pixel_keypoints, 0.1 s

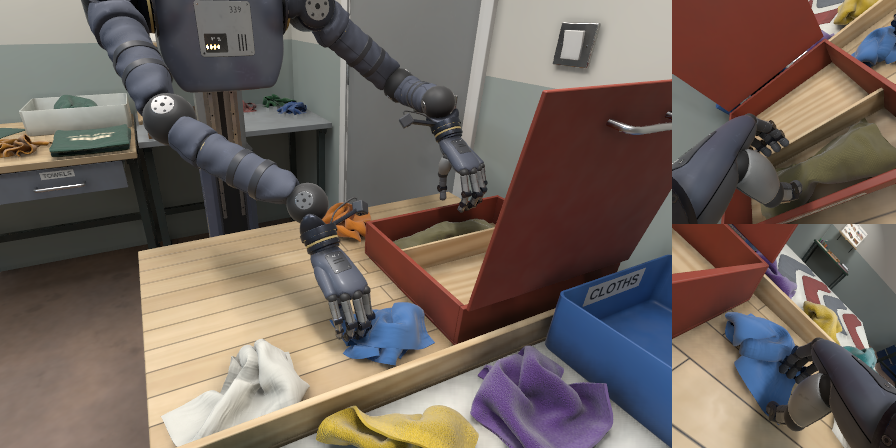R 27 172 725, 4 92 40, 54 32 -78, 42, tips 16 18 124, 21 74 125, 4 74 125, -12 73 122, -28 75 109. L 263 -53 924, -1 89 46, -48 -41 78, 50, tips 15 -14 124, 21 -79 125, 4 -79 125, -13 -79 122, -27 -82 110. Base. Camera 1304, 1 -89 -46

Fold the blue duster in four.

R512559502508641488519656515t501518497i500491499m500496499r500497500l500497500 L623387499604455502627474496t500500500i500500500m500500500r500500500l500500500
